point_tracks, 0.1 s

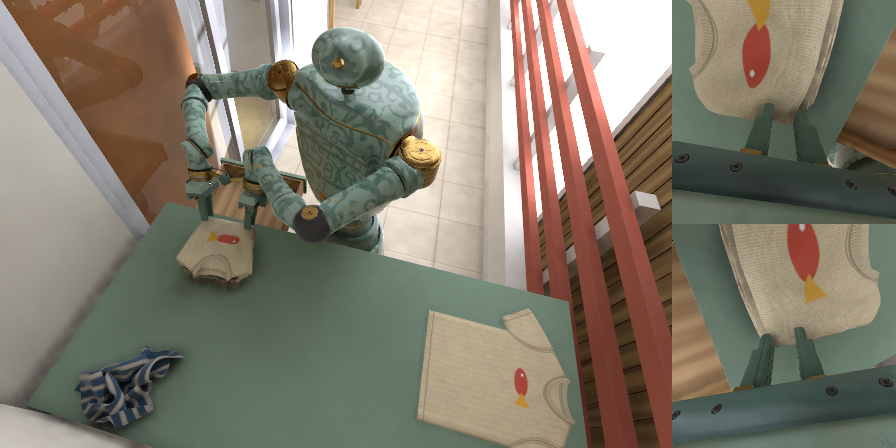R -401 -29 1108, -4 88 47, -15 46 -88, 24. L -268 -2 1102, -24 84 49, 16 -46 87, 24. Base. Camera 1811, 5 -57 -82
0: (201.0, 177.3, 1.052)
1: (209.6, 210.6, 1.128)
2: (202.9, 216.8, 1.089)
10: (253.4, 187.9, 1.044)
11: (251.2, 219.0, 1.122)
12: (245.9, 225.6, 1.083)
base: (0.000, 0.000, 0.000)

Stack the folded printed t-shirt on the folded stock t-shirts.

0: (198.8, 170.7, 1.034)
1: (207.8, 205.0, 1.109)
2: (200.9, 211.1, 1.071)
10: (252.7, 181.5, 1.024)
11: (250.5, 213.7, 1.102)
12: (245.1, 220.1, 1.064)
